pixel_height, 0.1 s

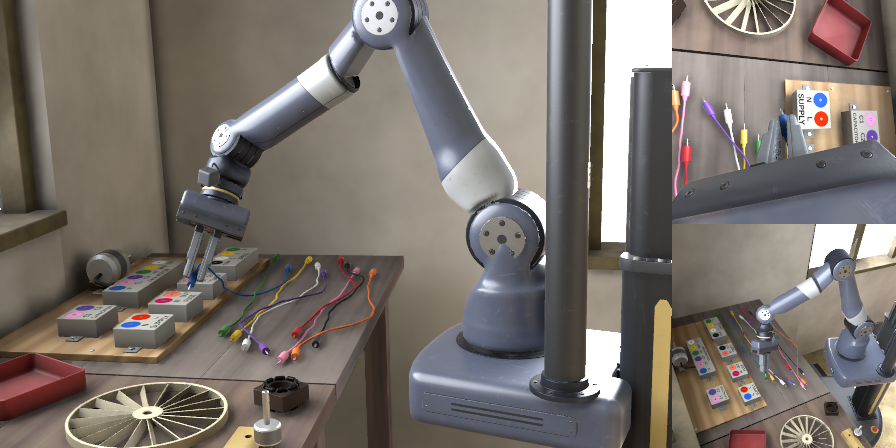R -239 340 1316, -31 85 -43, -93 -36 -5, 11. Base. Camera 458, -1 20 98, 100 4 0

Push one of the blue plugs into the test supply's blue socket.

R190261134513488505489 B500500500
